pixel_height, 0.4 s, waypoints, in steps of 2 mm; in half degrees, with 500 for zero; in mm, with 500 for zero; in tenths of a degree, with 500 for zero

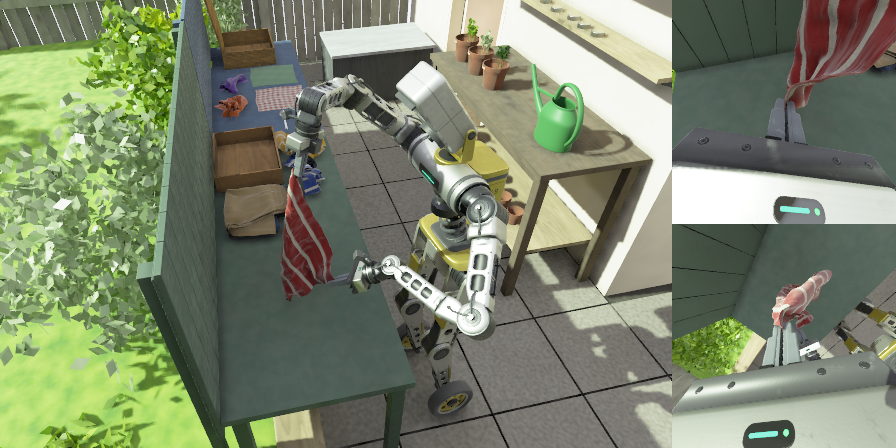R -125 778 1104, -23 97 -8, 51 19 84, 2. L -41 1133 1000, -88 46 14, 24 17 96, 2. Base. Camera 2112, -2 66 75, 100 3 0

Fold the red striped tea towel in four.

R302171663508471502498 L335284495490506490498
